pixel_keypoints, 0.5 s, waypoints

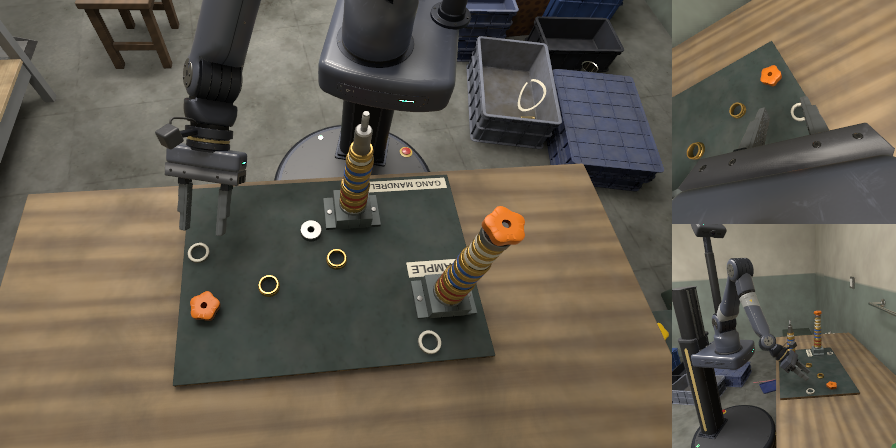R -211 1 653, -14 96 23, -99 -15 3, 47. Base. Camera 674, 4 -47 -88

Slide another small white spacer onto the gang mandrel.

R360414531375528527335519526 B500500500
